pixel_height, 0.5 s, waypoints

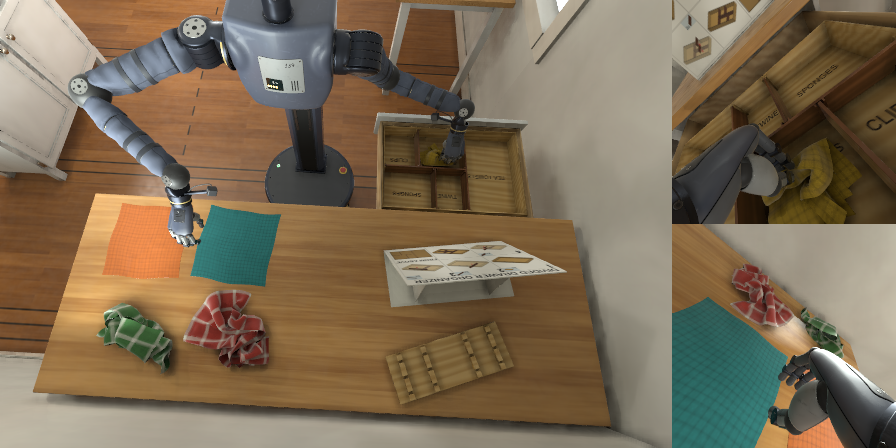R -443 985 282, 0 100 -3, -14 -3 -99, 39, tips 15 20 125, 21 73 125, 4 74 125, -13 74 122, -28 76 109. L 467 1153 666, 0 100 9, 6 -9 99, 0, tips 14 -37 125, 22 -50 126, 3 -51 127, -12 -47 122, -28 -49 109. Base. Camera 1202, 1 95 30, 100 -1 0

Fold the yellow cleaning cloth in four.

R198232218500500500499t500500500i500500500m500500499r500500500l500500500 L447143118496500501500t503481493i498510496m501506497r500499500l500500500 B500500500
